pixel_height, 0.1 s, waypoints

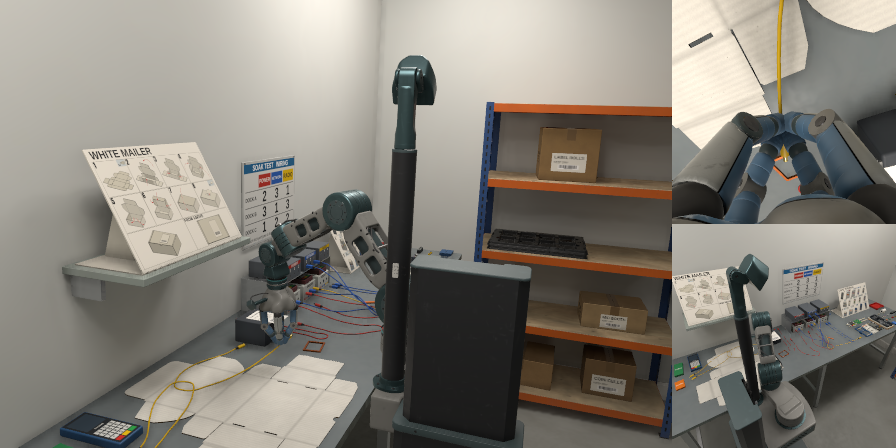R -143 651 1531, 6 100 7, -3 -7 100, 0, tips 0 -7 160, 10 0 159, 0 7 160, -9 0 160. Base. Camera 731, 1 20 98, 100 -3 0

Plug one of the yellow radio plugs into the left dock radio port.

R288325125501474498500t500542463i446500443m500446440r555500440 B499500500
